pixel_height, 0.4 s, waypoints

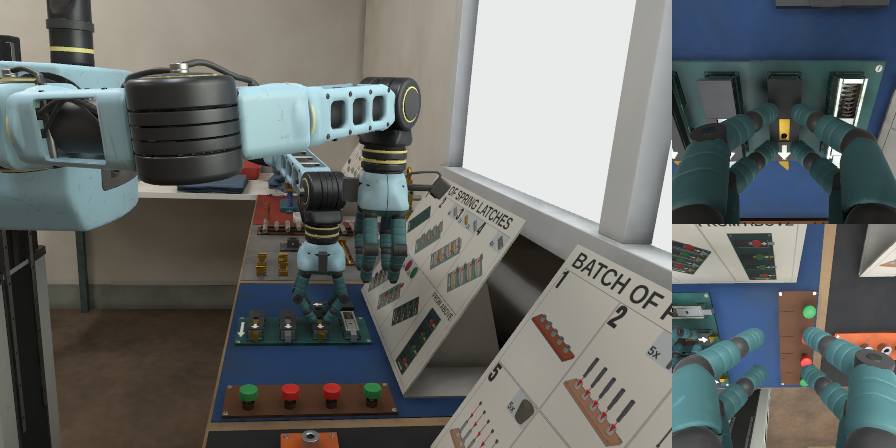R 67 228 702, 0 100 0, 10 0 -100, 30, tips 19 -24 131, 19 23 131, -19 23 131, -19 -23 131. L -14 379 889, 0 100 0, 100 0 9, 10, tips 19 13 131, 19 -13 131, -19 -12 132, -19 13 132. Base. Camera 419, 1 24 97, 100 -4 0

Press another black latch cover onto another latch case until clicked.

R376266190500500500501t500501500i500500500m500500499r500499499 L318312038500500500507t500503500i500496500m500495499r500503500 B500500500
